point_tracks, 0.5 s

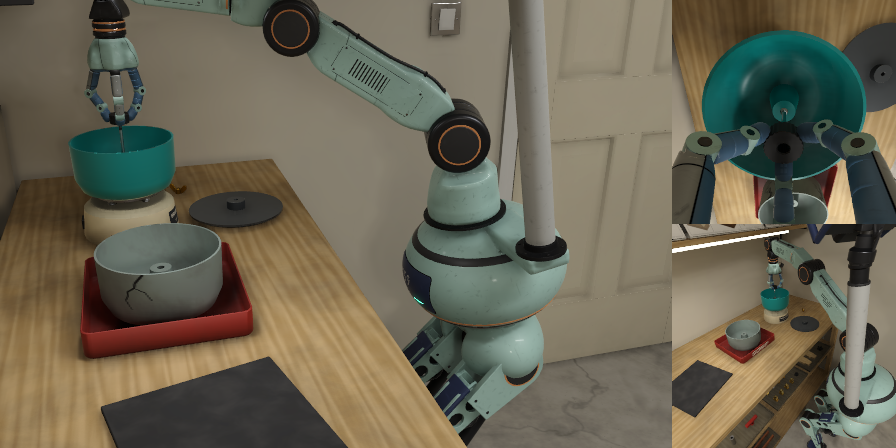R -418 -209 1396, 0 92 38, 98 8 -18, 29, tips 0 -23 146, 19 11 146, -19 11 146. Base. Camera 585, 0 -92 -38
0: (111.0, 51.4, 1.350)
1: (106.5, 113.9, 1.400)
2: (130.1, 115.2, 1.392)
3: (0.000, -0.023, 0.146)
4: (0.019, 0.011, 0.146)
5: (-0.019, 0.011, 0.146)
base: (0.000, 0.000, 0.000)

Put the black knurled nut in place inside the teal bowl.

0: (111.5, 55.8, 1.353)
1: (110.5, 118.2, 1.402)
2: (126.9, 119.1, 1.396)
3: (0.000, -0.002, 0.136)
4: (-0.006, -0.005, 0.130)
5: (0.006, -0.003, 0.130)
